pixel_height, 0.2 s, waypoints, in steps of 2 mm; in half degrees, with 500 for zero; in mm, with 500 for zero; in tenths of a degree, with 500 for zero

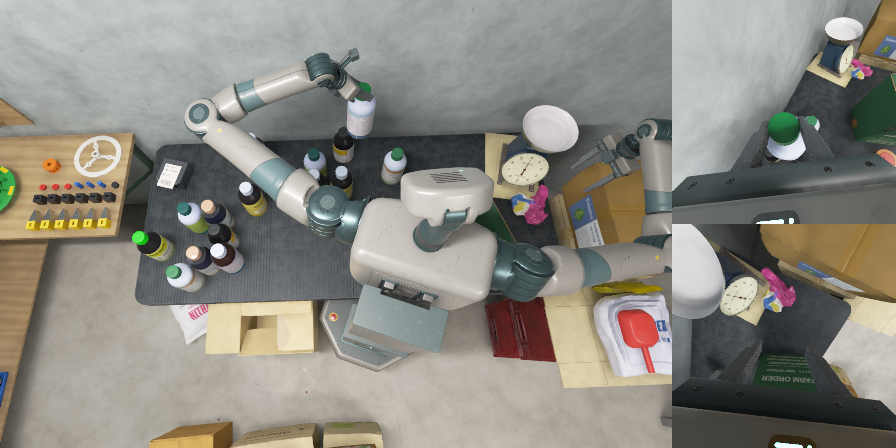R 825 1123 550, -17 98 -5, 25 0 -97, 80. L 75 979 800, 51 78 37, 58 1 -81, 53. Base. Camera 2279, -2 95 32, 100 2 0

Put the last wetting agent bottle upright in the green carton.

R582177578500500500500 L386093656500516500490 B500500500
